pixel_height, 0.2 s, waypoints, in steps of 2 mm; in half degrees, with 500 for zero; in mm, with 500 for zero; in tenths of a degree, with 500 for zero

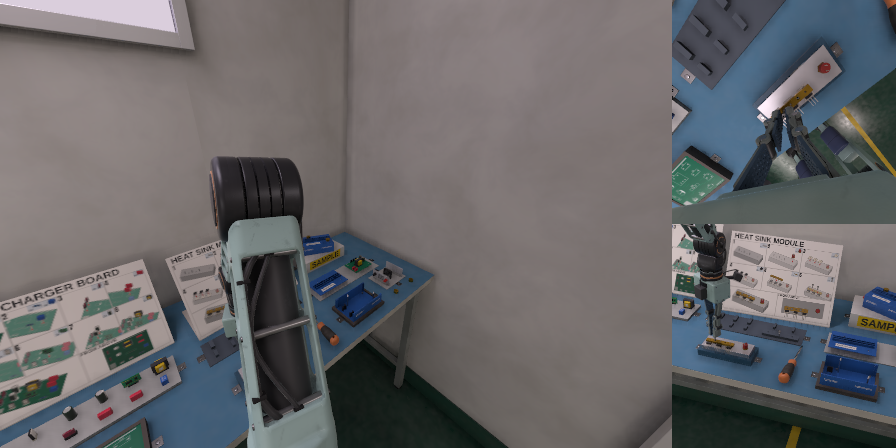R -230 629 466, 0 100 0, 97 0 24, 8. Base. Camera 1569, 0 42 91, 100 0 0

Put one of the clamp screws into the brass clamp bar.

R253357469500500500497 B500500500
